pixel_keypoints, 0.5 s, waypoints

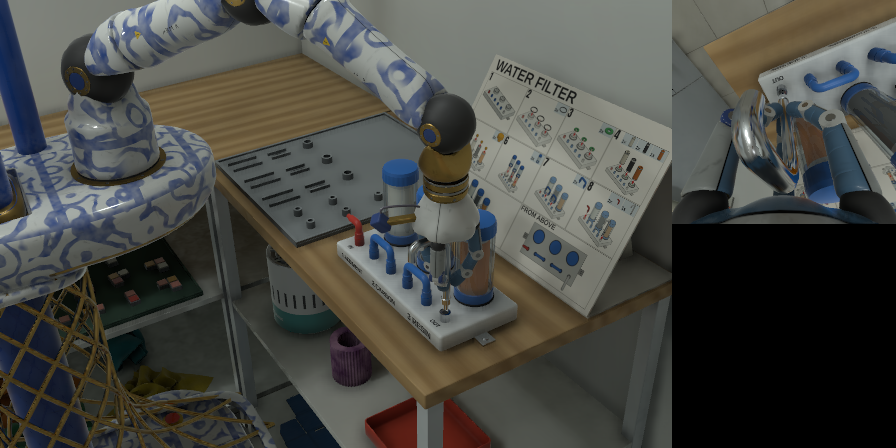R 156 77 1155, 8 80 59, 36 -57 74, 7, tips 0 -10 145, 10 6 146, -11 6 147. Base. Camera 782, -6 -85 -52

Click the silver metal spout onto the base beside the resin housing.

R608492508606600510609586505t500506497i487496493m514495493
